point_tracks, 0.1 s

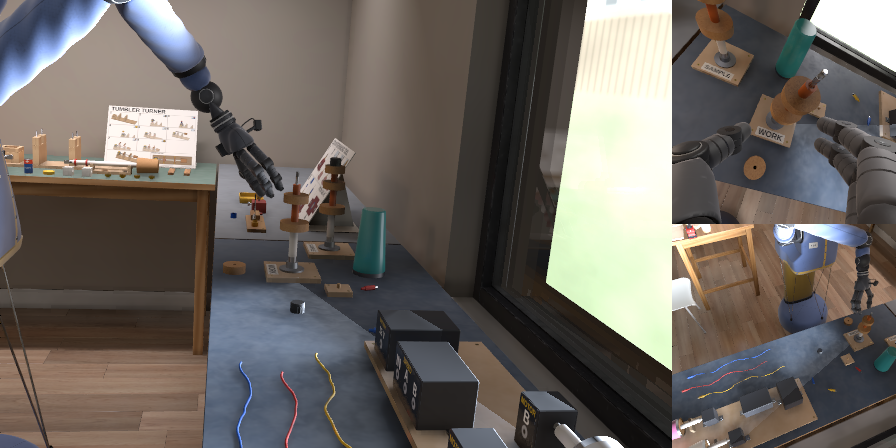R -176 -90 1723, 52 83 20, 39 -3 -92, 85, tips 0 -55 177, 15 52 178, -15 53 178. Base. Camera 529, 7 -97 -22
0: (238.2, 146.2, 1.699)
1: (258.5, 188.5, 1.771)
2: (271.2, 185.4, 1.675)
3: (0.000, -0.055, 0.177)
4: (0.015, 0.052, 0.178)
5: (-0.015, 0.053, 0.178)
base: (0.000, 0.000, 0.000)

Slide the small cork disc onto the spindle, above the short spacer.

0: (226.3, 163.8, 1.698)
1: (246.2, 204.4, 1.776)
2: (258.8, 204.4, 1.681)
4: (0.015, 0.053, 0.178)
